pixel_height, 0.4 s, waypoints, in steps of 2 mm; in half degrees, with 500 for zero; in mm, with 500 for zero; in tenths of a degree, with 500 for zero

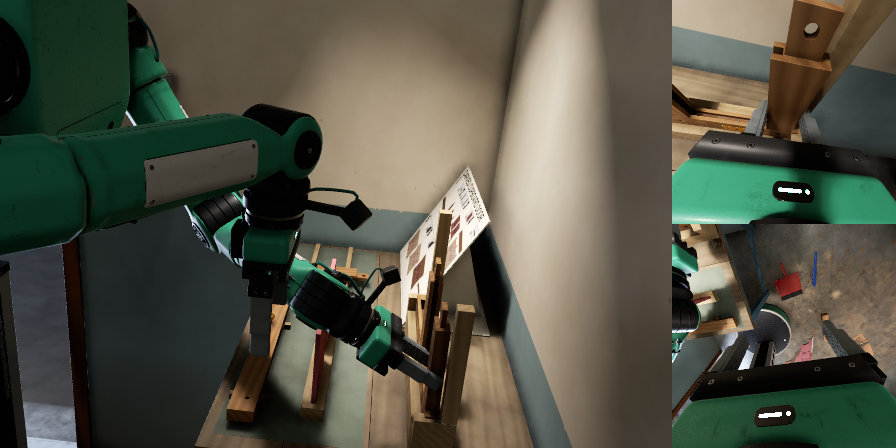R -48 381 686, 0 100 0, -8 0 -100, 110. L 191 568 887, 87 49 -8, -9 -1 -100, 44. Base. Camera 1519, 3 35 93, 100 -7 0

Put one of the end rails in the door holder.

R269317569500500500500 L432372475501500501516 B500500500
